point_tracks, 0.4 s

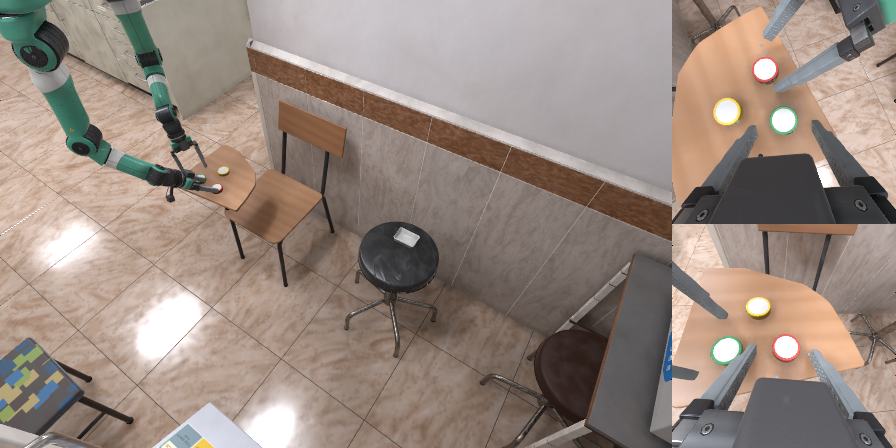R -521 -160 1605, 48 5 87, 73 53 -44, 80. L -594 -229 1654, 28 81 52, -77 51 -38, 80. Base. Camera 1880, -2 -62 -79
0: (183.7, 179.5, 1.500)
1: (200.7, 178.1, 1.626)
2: (215.1, 189.9, 1.583)
10: (180.5, 142.6, 1.592)
11: (183.3, 174.1, 1.635)
12: (204.8, 163.3, 1.673)
base: (0.000, 0.000, 0.000)

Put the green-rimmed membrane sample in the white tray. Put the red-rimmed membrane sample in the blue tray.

0: (186.2, 180.6, 1.511)
1: (203.9, 179.7, 1.636)
2: (216.7, 191.0, 1.594)
10: (182.2, 145.7, 1.598)
11: (185.7, 176.7, 1.642)
12: (205.6, 166.5, 1.678)
